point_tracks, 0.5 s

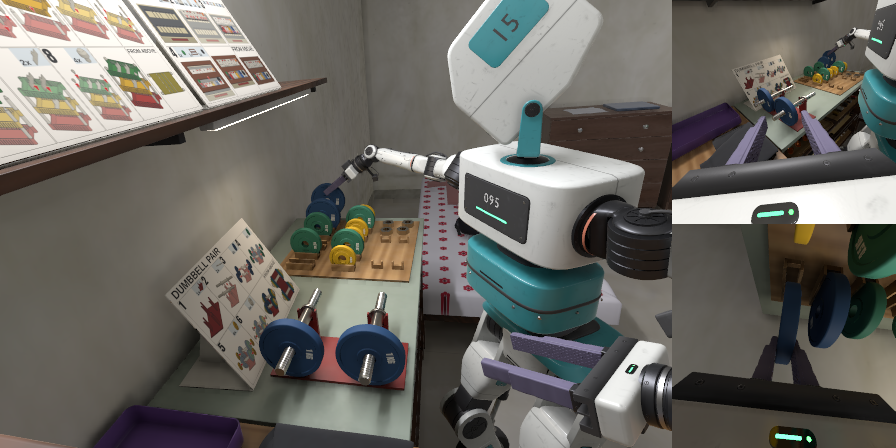R -33 -144 1670, -71 53 46, -27 41 -87, 24. L 241 185 548, -56 4 83, 78 -32 54, 64. Base. Camera 695, -10 -91 -40
0: (347.6, 172.9, 1.614)
1: (328.9, 187.8, 1.689)
2: (325.9, 191.2, 1.650)
10: (601.9, 379.4, 0.448)
11: (521.4, 339.8, 0.570)
12: (489.1, 369.7, 0.525)
base: (0.000, 0.000, 0.000)

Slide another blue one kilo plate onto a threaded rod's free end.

0: (343.3, 146.2, 1.521)
1: (323.8, 164.5, 1.590)
2: (321.7, 166.5, 1.564)
10: (603.1, 380.7, 0.447)
11: (522.2, 340.7, 0.569)
12: (489.9, 370.8, 0.524)
